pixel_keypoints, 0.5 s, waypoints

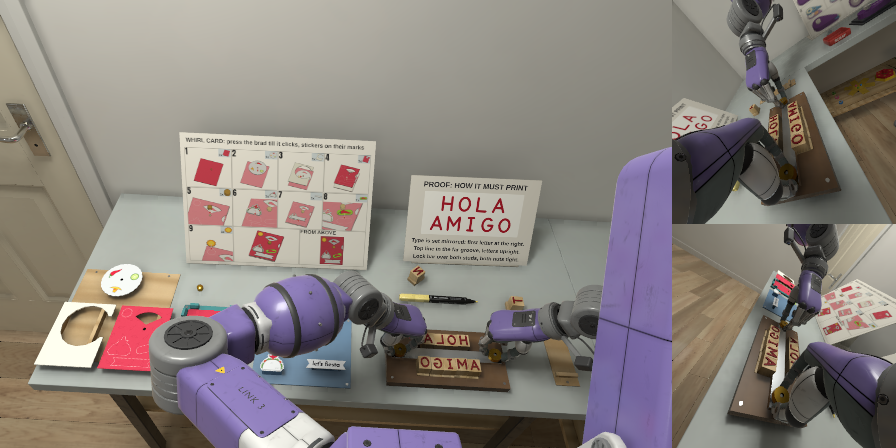R 319 258 937, -4 67 74, -94 -27 19, 10, tips 16 31 124, 16 66 125, 6 45 63, -10 42 56. L 127 246 935, -5 67 74, -97 15 -20, 11, tips 17 -29 124, 16 -64 125, 7 -45 63, -10 -43 56. Base. Camera 894, 5 -67 -74

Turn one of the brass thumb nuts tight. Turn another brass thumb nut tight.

R678645501662698497655686503t500508498i501489497m500500500r500500500 L572636502558679508567686495t498490497i501513496m500500500r500501500 B500500500
